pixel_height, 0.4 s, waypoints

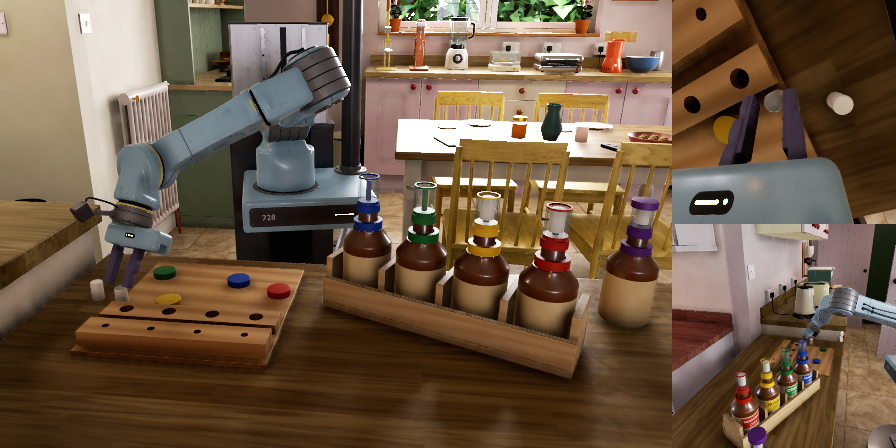R -363 407 845, -22 83 -52, -93 -1 38, 25. Base. Camera 464, 0 35 94, 100 -1 0

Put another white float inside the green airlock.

R115279052500500500492 B500500500
